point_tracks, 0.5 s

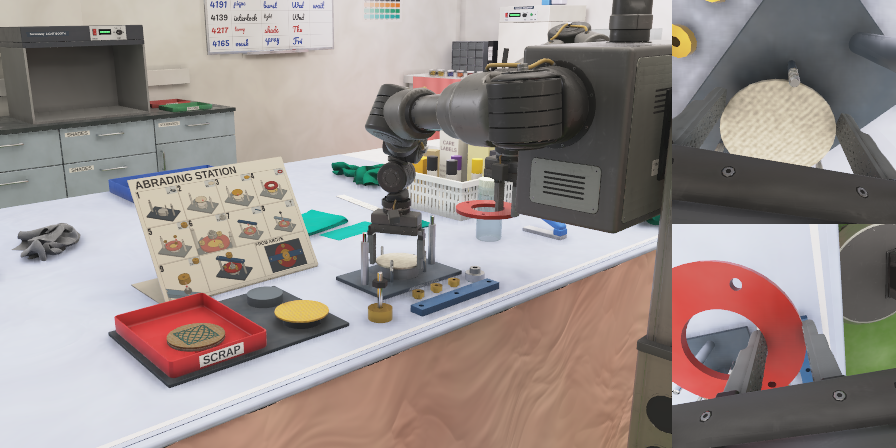R 399 -33 1632, 1 96 27, 62 21 -75, 35. L 143 88 1664, 2 96 27, -93 -9 36, 105. Base. Camera 596, -2 -96 -28
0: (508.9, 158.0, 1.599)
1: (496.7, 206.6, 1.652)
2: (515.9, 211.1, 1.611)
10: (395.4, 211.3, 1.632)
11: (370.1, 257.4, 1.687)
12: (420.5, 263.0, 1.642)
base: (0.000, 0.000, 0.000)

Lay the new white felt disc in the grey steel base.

0: (509.3, 157.7, 1.598)
1: (498.9, 206.7, 1.647)
2: (513.8, 210.3, 1.615)
10: (395.4, 212.1, 1.631)
11: (369.2, 258.0, 1.688)
12: (421.7, 263.8, 1.641)
